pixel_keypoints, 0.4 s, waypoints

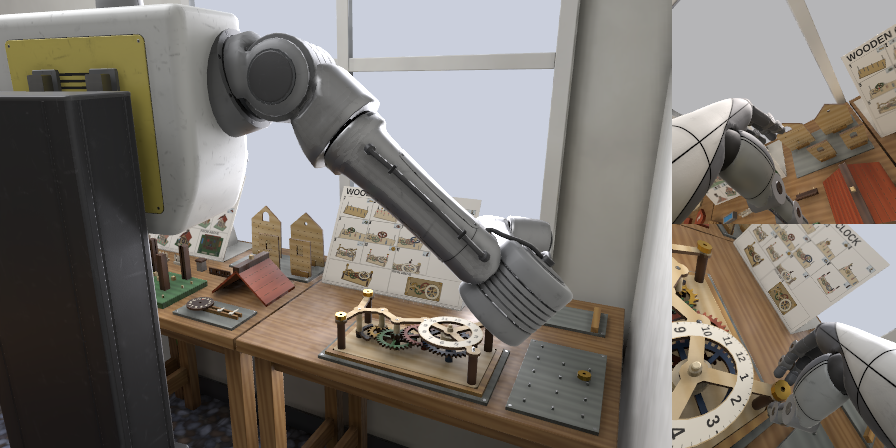R 328 195 1107, 3 96 28, -8 -28 96, 30, tips 15 27 134, 26 73 135, 7 73 135, -11 43 71. L -280 -169 1395, 2 96 29, -33 28 -90, 104, tips 9 10 133, 25 -112 135, 7 -113 135, -11 -113 131. Base. Camera 607, -2 -96 -29

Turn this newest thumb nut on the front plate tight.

R657555500662639509644629492t500500500i499500500r500500500 L392338502383411502407400502 B500500500
